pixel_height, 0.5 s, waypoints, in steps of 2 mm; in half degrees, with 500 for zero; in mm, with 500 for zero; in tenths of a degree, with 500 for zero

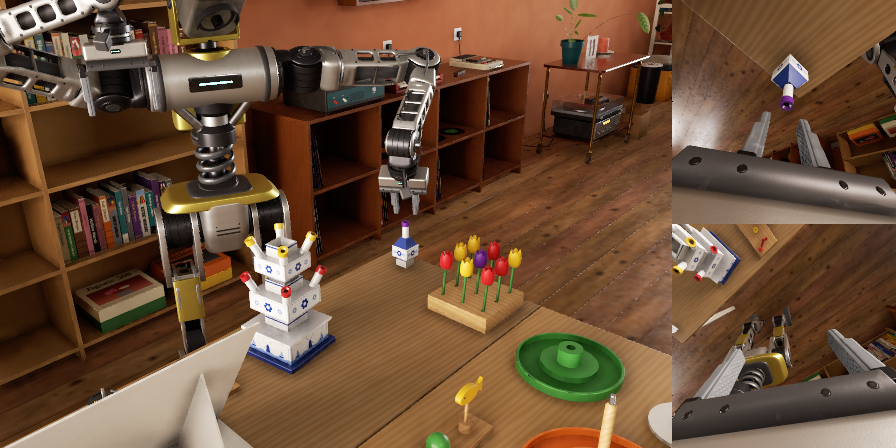R -420 269 1215, 0 100 0, -94 0 -33, 110. L 154 590 1432, 11 91 39, -97 0 26, 36. Base. Camera 1505, -1 40 92, 100 3 0

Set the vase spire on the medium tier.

L405224435500501500500
